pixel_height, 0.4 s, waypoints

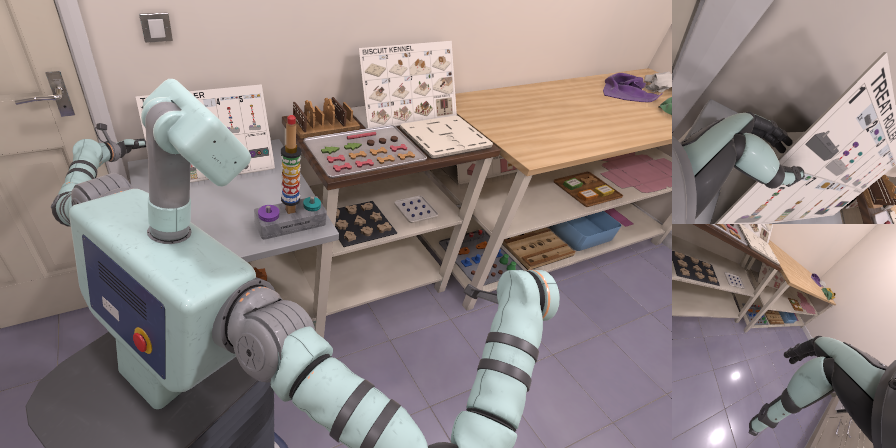R 379 674 518, 0 100 0, 63 0 78, 81, tips 13 -10 103, 18 89 104, 3 90 105. L -561 810 1294, 92 0 38, 33 -50 -80, 30, tips 12 -18 105, 20 -61 105, 5 -60 105. Base. Camera 942, 5 65 75, 100 -8 0

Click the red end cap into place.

R504321268t500500500i500500500 L140142133500500500499t500500500i500500500m500500500 B500500500
